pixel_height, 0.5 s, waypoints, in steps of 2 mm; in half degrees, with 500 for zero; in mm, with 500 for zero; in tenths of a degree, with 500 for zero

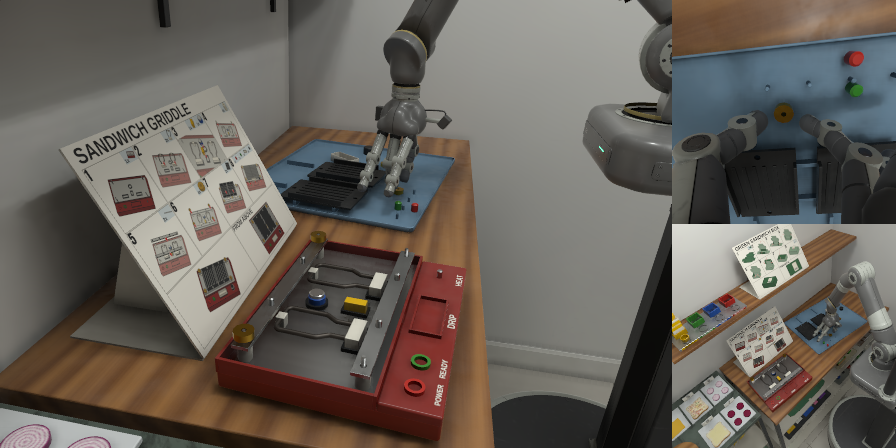R 154 393 1108, 1 100 0, -50 0 -87, 35, tips 0 -31 176, 30 124 157, 0 28 178, -30 123 158. Base. Camera 1301, 1 42 91, 100 -3 0

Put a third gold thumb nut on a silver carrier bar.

R397184444500499500495t500504500i500500500m500497501r500502498 B500500500
